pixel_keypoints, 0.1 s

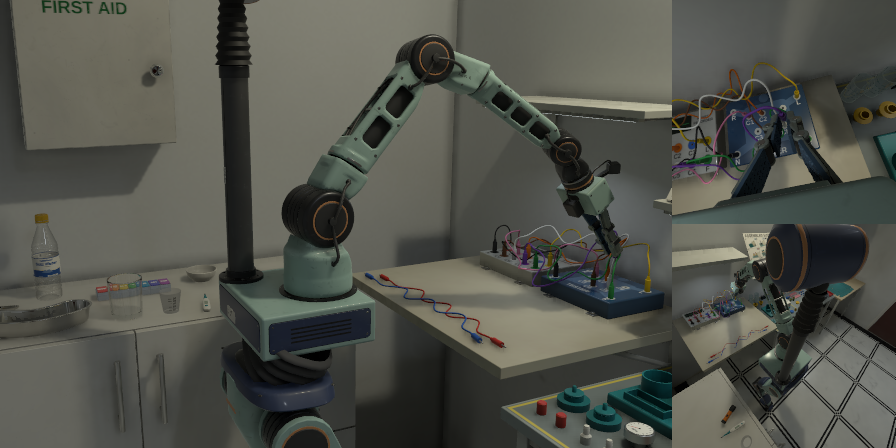R 615 49 1575, 53 75 40, 42 18 -89, 10. Base. Camera 555, 0 -97 -23

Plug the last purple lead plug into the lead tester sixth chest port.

R763481514779538511785541517
